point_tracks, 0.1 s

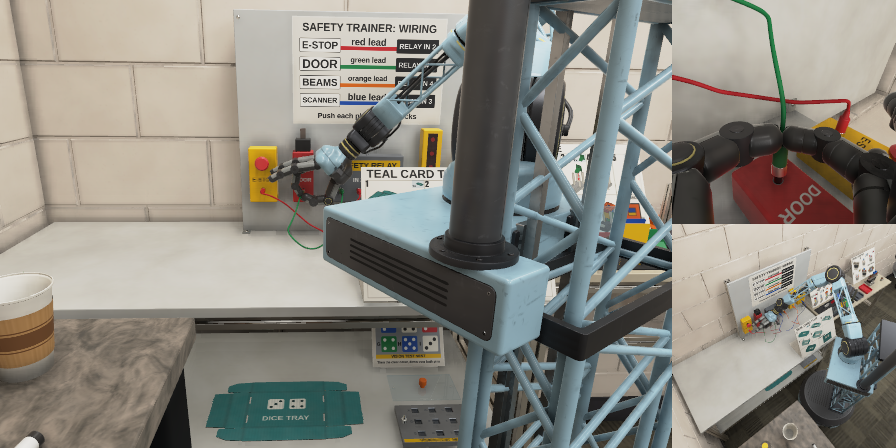R -100 -78 1367, -71 65 25, -70 -65 -30, 0, tips 0 -13 158, 30 95 176, 0 8 161, -30 95 176. Camera 474, 1 -95 -30
0: (329.9, 166.1, 1.337)
1: (302.1, 197.5, 1.370)
2: (297.0, 192.8, 1.364)
3: (0.000, -0.013, 0.158)
4: (0.030, 0.095, 0.176)
5: (0.000, 0.008, 0.161)
6: (-0.030, 0.095, 0.176)

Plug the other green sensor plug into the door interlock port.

0: (332.3, 163.8, 1.334)
1: (304.4, 194.8, 1.371)
2: (299.2, 189.9, 1.365)
3: (0.000, 0.002, 0.148)
5: (0.000, -0.016, 0.144)
